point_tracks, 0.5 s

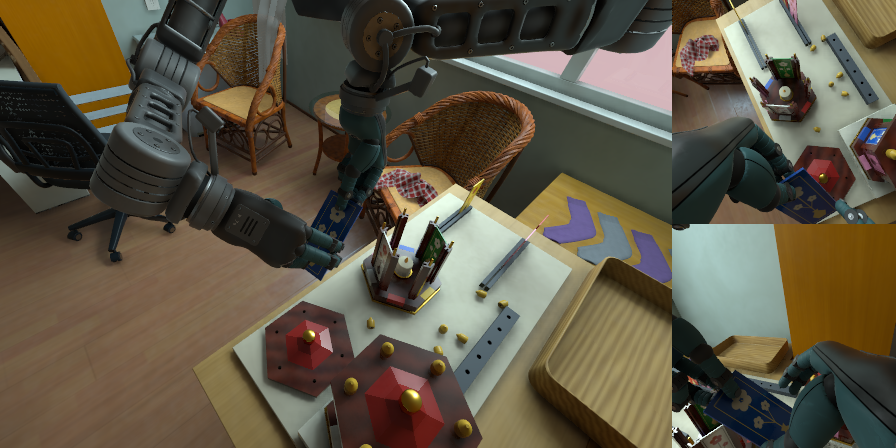R -32 18 433, 42 18 89, 75 49 -45, 63, tips 15 8 124, 23 86 125, 6 86 126, -10 40 66. L 12 -32 454, -46 88 14, -44 -9 -89, 0, tips 15 -41 124, 24 -54 125, 6 -54 125, -10 -42 56. Base. Camera 1438, 7 -68 -73
0: (260.0, 220.0, 0.327)
1: (293.6, 221.4, 0.452)
2: (334.5, 250.7, 0.415)
3: (0.015, 0.008, 0.124)
4: (0.023, 0.086, 0.125)
5: (0.006, 0.086, 0.126)
6: (-0.010, 0.040, 0.066)
10: (381.4, 129.0, 0.437)
11: (340.3, 200.8, 0.445)
12: (345.8, 202.8, 0.463)
13: (0.015, -0.041, 0.124)
14: (0.024, -0.054, 0.125)
15: (0.006, -0.054, 0.125)
16: (-0.010, -0.042, 0.056)
base: (0.000, 0.000, 0.000)

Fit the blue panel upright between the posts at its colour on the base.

0: (194.8, 192.3, 0.269)
1: (242.3, 214.3, 0.395)
2: (286.9, 245.8, 0.361)
3: (0.014, 0.008, 0.124)
10: (381.2, 129.0, 0.436)
11: (340.0, 200.9, 0.444)
12: (345.6, 202.9, 0.462)
13: (0.017, -0.058, 0.117)
14: (0.022, -0.046, 0.122)
15: (0.005, -0.046, 0.121)
